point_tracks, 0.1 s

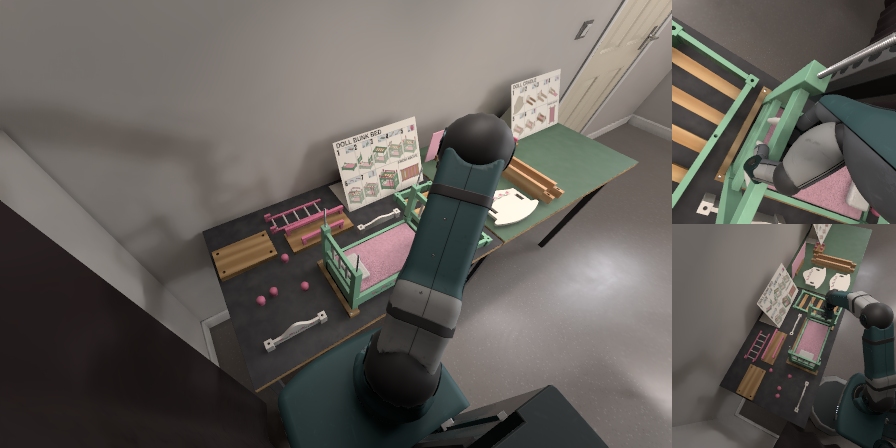R 313 -31 936, -17 9 98, 21 98 -5, 0, tips 41 27 106, 20 33 103, 6 36 101. Base. Camera 895, 0 -64 -77
0: (446.8, 209.1, 0.818)
1: (426.1, 211.2, 0.937)
2: (427.4, 216.9, 0.936)
3: (0.041, 0.027, 0.106)
4: (0.020, 0.033, 0.103)
5: (0.006, 0.036, 0.101)
base: (0.000, 0.000, 0.000)

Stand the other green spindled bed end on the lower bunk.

0: (446.5, 210.1, 0.822)
1: (426.0, 211.9, 0.940)
2: (427.3, 217.6, 0.939)
3: (0.033, 0.029, 0.106)
4: (0.019, 0.032, 0.102)
5: (0.006, 0.036, 0.100)
